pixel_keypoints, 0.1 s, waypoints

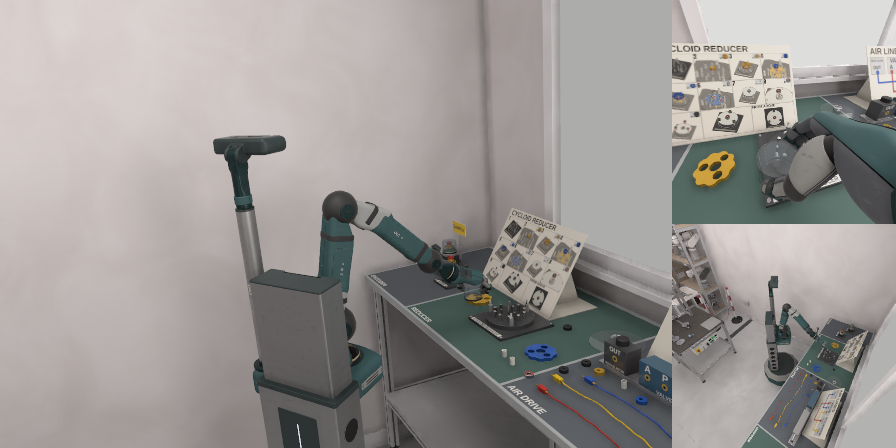R 447 211 1945, 25 55 80, 96 -2 -28, 50, tips 15 14 125, 22 79 125, 4 79 125. Base. Camera 906, -11 -96 -28

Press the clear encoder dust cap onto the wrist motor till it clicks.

R630552525622578522638578527t503541487i498471493m501484496 B500500500
